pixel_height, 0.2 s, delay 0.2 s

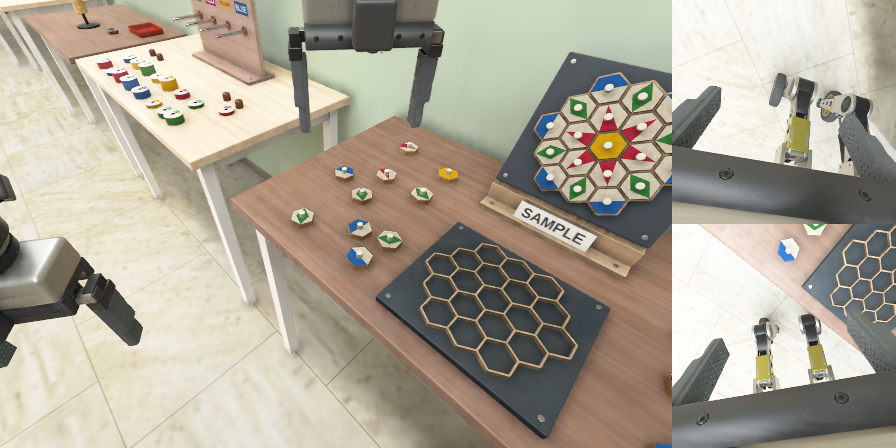R 27 163 331, 0 100 0, 100 0 9, 110. L -268 308 144, 0 100 0, 98 0 18, 110. Base. Camera 478, 0 70 71, 100 0 0

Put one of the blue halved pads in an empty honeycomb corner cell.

R361115315500500500500 L066340170 B533497380
